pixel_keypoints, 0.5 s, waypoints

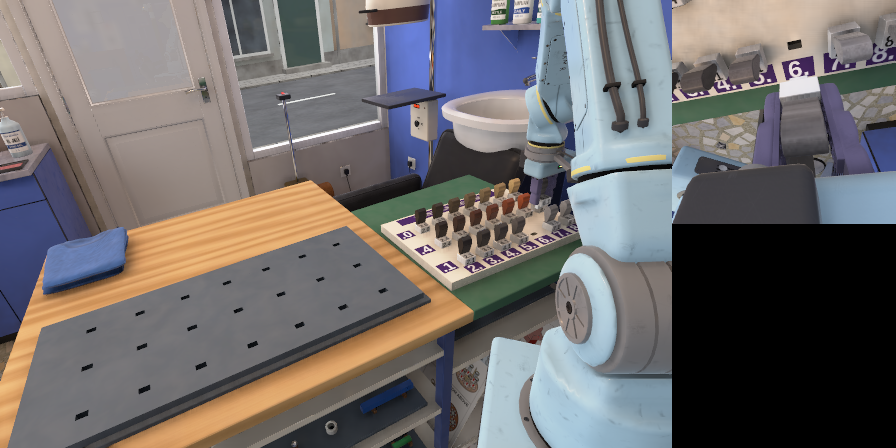R 415 -54 806, 10 87 48, 91 -28 31, 25. Base. Camera 495, -10 -87 -48

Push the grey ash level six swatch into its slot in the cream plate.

R703417538690498539697494529 B500500500
